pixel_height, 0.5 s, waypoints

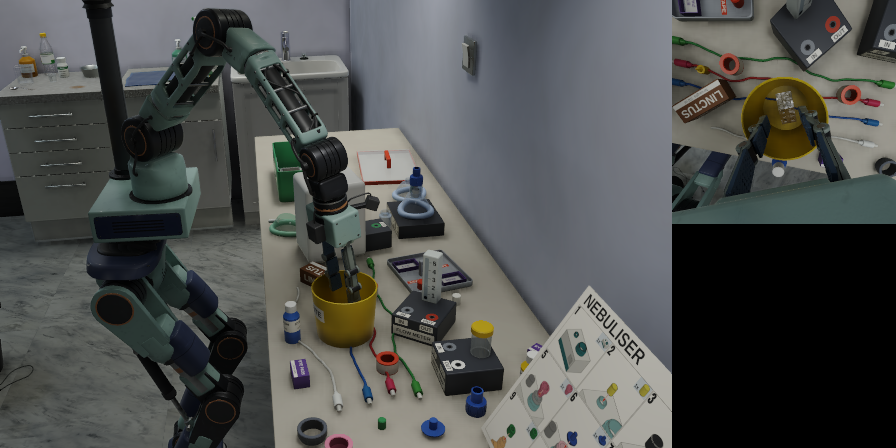R -1 683 1134, 11 99 8, 56 0 -83, 52. Base. Camera 793, -1 43 90, 100 2 0

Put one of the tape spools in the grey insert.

R352262182513520477515
